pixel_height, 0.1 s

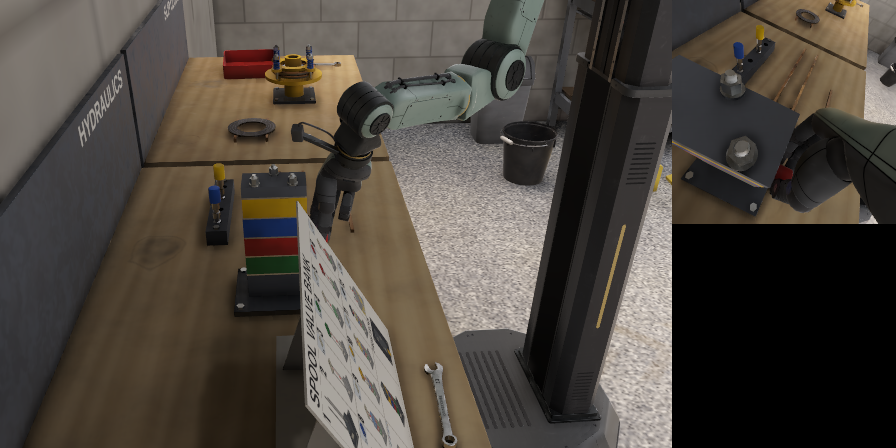R -25 607 1011, -21 91 -35, -5 35 94, 17, tips 19 38 148, 30 75 150, 8 74 150, -14 52 67. Base. Camera 733, 0 50 87, 100 -1 0

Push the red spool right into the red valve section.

R316233126500500501485t502524492i498487496m499489496r500500500 B500500500
